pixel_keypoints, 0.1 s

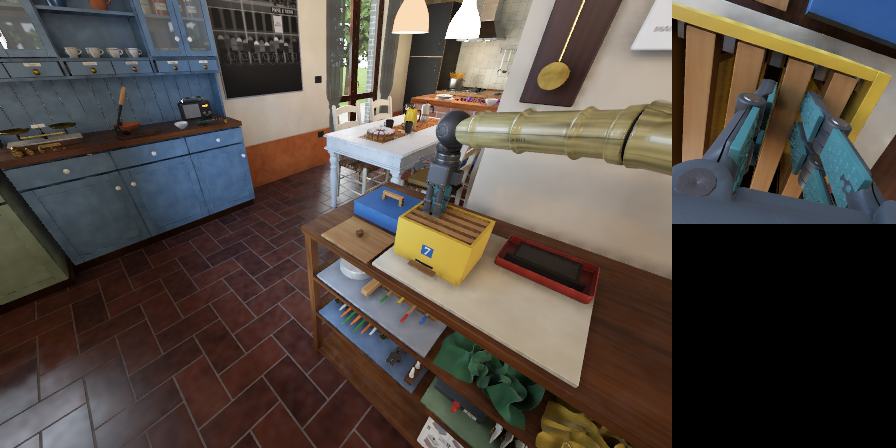R 298 -47 770, 0 84 55, 70 -39 59, 24. Base. Camera 542, 0 -83 -55

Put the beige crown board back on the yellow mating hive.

R607406478593468481600461481 B500500500
